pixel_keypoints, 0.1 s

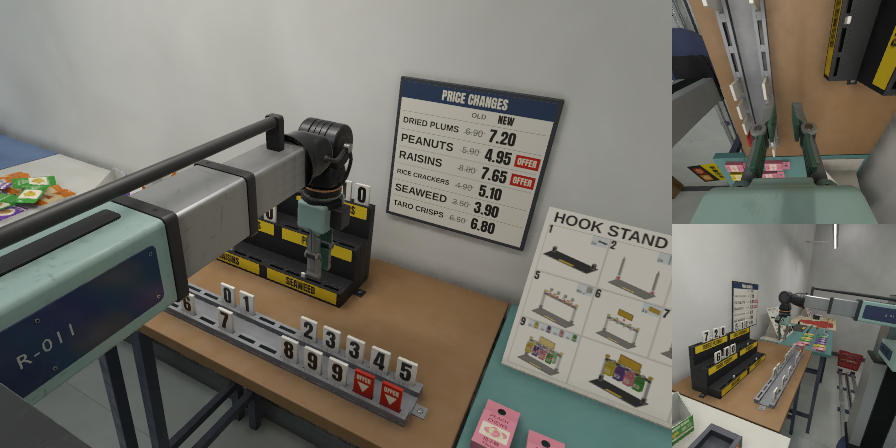R -31 74 836, -6 88 47, 49 -38 78, 20. Base. Camera 612, 5 -88 -46

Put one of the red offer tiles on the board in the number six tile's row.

R501515436491616439503598441 B500500500
